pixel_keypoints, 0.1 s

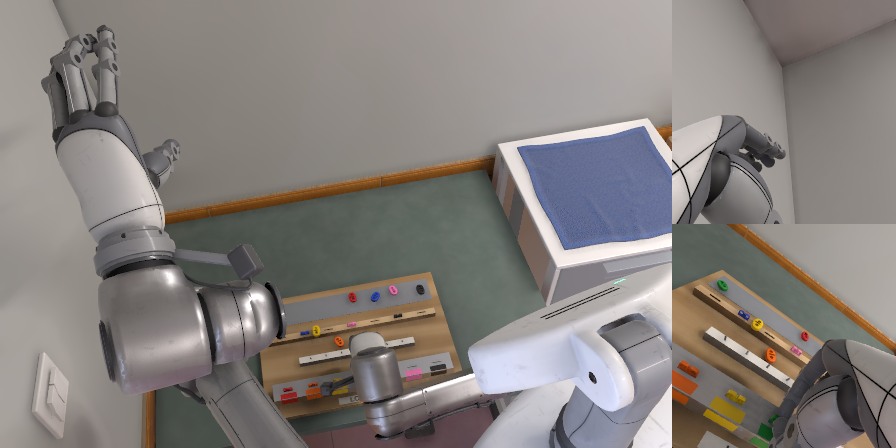R 55 297 1315, 8 65 76, -10 -75 65, 0, tips 18 43 122, 19 58 124, 7 48 69, -11 46 61. L -184 -117 622, -3 -64 77, 44 68 58, 104, tips 9 10 133, 25 -112 135, 6 -113 135, -11 -113 131. Base. Camera 1235, -8 -65 -76

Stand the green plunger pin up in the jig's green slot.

R524676500t500505498i500497498m500500500r500500500 L274422500342385500261229500 B500500500
